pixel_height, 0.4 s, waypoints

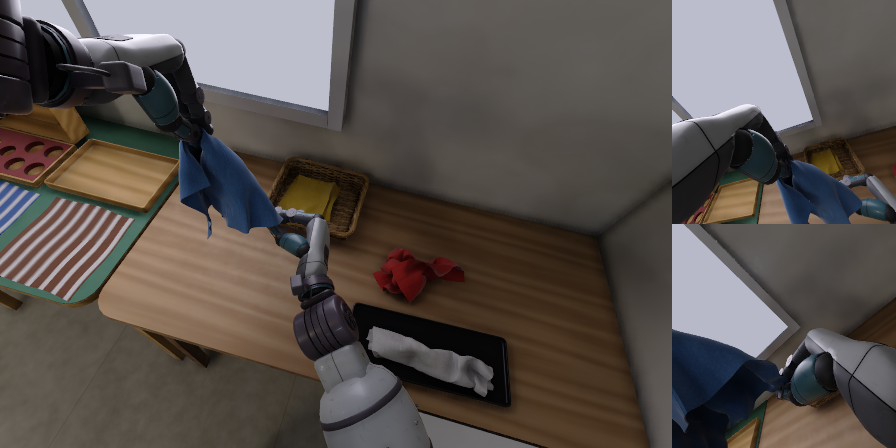R -89 545 394, -79 19 58, 59 -4 81, 0, tips 20 50 154, 30 65 156, 5 62 153. L -170 303 365, 19 96 19, -5 20 -98, 0, tips 21 -47 154, 29 -64 155, 6 -61 154. Base. Camera 777, 6 81 58, 100 -7 0

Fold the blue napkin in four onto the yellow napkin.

R282215248495499482501t503519493i499487495m500498499 L179133464496502489501t502482494i500513495m501503498 B501500500
